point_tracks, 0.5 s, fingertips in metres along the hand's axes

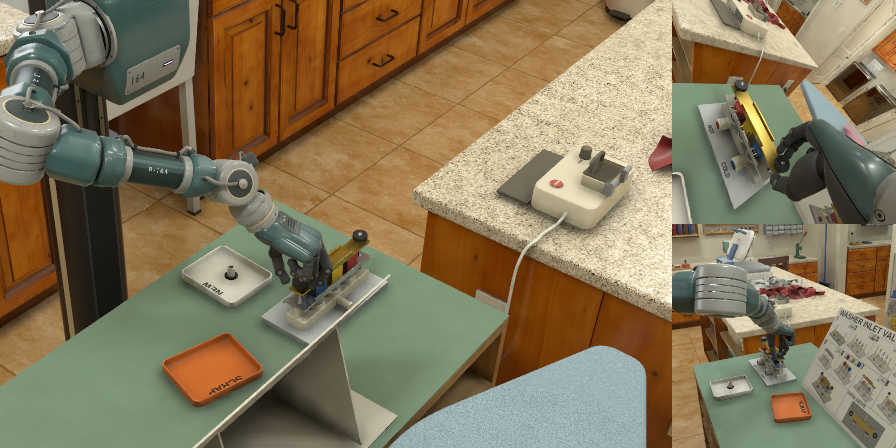R -61 88 1698, -2 80 60, 100 4 -3, 29, tips 15 25 124, 24 69 125, 6 69 125, -10 40 66, -21 39 60. Base. Camera 2045, 5 -80 -59
0: (297.5, 217.8, 1.626)
1: (283.0, 275.9, 1.699)
2: (312.8, 277.2, 1.697)
3 thumb: (0.015, 0.025, 0.124)
4 index: (0.024, 0.069, 0.125)
5 middle: (0.006, 0.069, 0.125)
6 ring: (-0.010, 0.040, 0.066)
7 little: (-0.021, 0.039, 0.060)
base: (0.000, 0.000, 0.000)

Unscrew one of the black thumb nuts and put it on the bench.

0: (300.9, 216.8, 1.629)
1: (292.4, 269.7, 1.713)
2: (308.0, 285.1, 1.681)
4 index: (0.023, 0.068, 0.125)
